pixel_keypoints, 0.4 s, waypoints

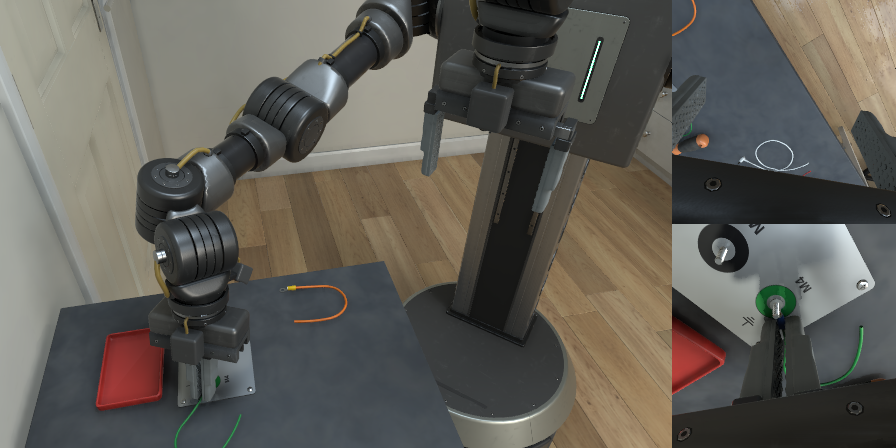R -172 212 672, -8 90 43, 98 16 -15, 5. L 153 -46 540, -1 78 62, 84 34 -42, 110. Camera 603, 1 -78 -62

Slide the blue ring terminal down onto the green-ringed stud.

R364630501354739502380748499 L670266500
